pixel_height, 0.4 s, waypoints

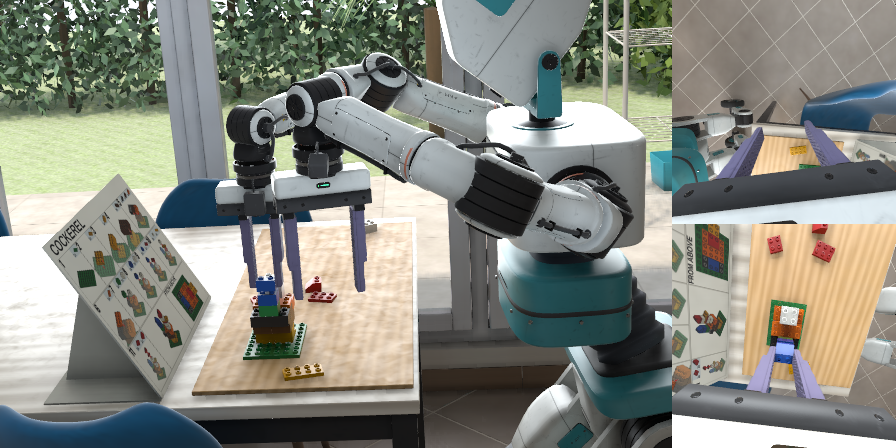R -158 591 1578, 0 100 -1, 100 0 -7, 31. L -47 513 1326, 0 100 0, -99 0 -17, 76. Base. Camera 733, -2 30 95, 100 7 0

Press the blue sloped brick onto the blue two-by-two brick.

R265280138501500500469 L328285220 B500500500
